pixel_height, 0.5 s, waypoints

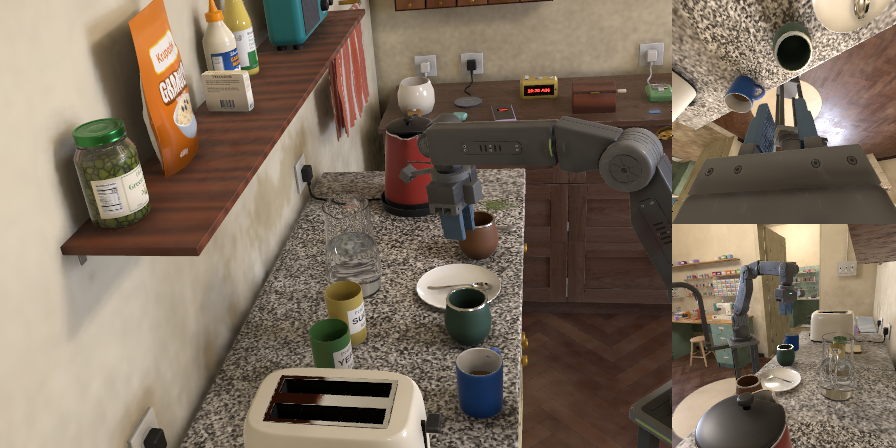R 137 714 1278, 8 100 -6, 54 0 84, 28. Camera 972, -6 47 88, 99 12 0

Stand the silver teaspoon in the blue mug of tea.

R451247134498466494498
